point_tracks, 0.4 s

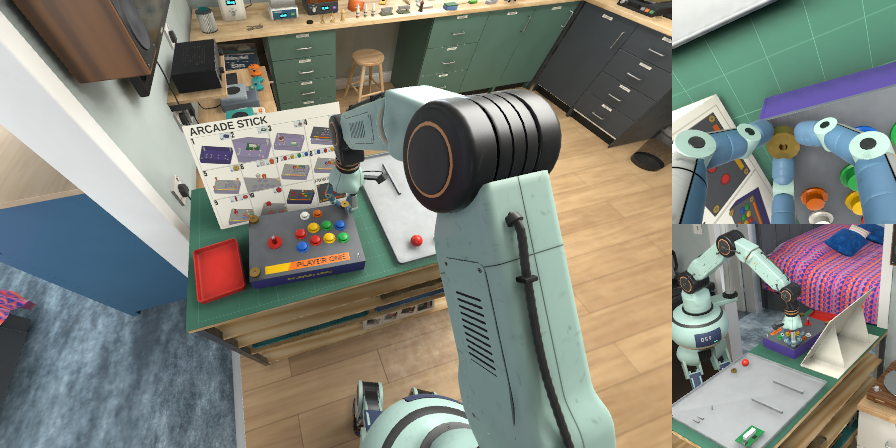R 28 -59 761, 0 56 83, -58 67 -46, 20, tips 0 -18 146, 15 9 145, -17 9 146. Base. Camera 673, 0 -56 -83
0: (346.1, 173.5, 0.662)
1: (348.2, 198.5, 0.770)
2: (340.5, 207.2, 0.752)
3: (0.000, -0.018, 0.146)
4: (0.015, 0.009, 0.145)
5: (-0.017, 0.009, 0.146)
base: (0.000, 0.000, 0.000)

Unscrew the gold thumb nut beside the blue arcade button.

0: (346.2, 173.2, 0.661)
1: (351.1, 198.9, 0.768)
2: (337.8, 206.3, 0.753)
3: (0.000, -0.022, 0.145)
4: (0.019, 0.012, 0.145)
5: (-0.019, 0.011, 0.145)
